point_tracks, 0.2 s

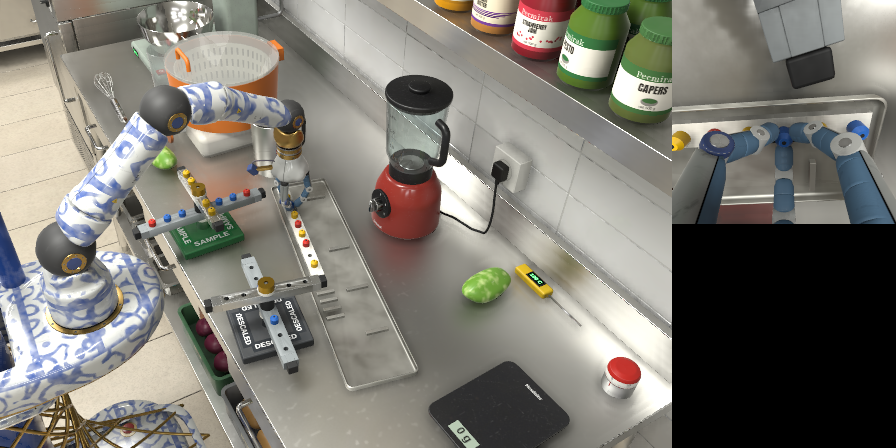R -113 -54 1703, -2 76 65, 29 -62 73, 12, tips 0 -14 146, 12 7 147, -12 7 146. Base. Camera 1107, 2 -76 -65
0: (288.7, 162.3, 1.625)
1: (287.8, 205.3, 1.692)
2: (292.0, 197.6, 1.715)
3: (0.000, -0.014, 0.146)
4: (0.012, 0.007, 0.147)
5: (-0.012, 0.007, 0.146)
base: (0.000, 0.000, 0.000)

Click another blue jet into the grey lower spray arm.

0: (288.3, 154.9, 1.607)
1: (288.2, 197.2, 1.678)
2: (290.9, 192.4, 1.693)
3: (0.000, -0.005, 0.142)
4: (0.002, 0.000, 0.141)
5: (-0.004, 0.002, 0.141)
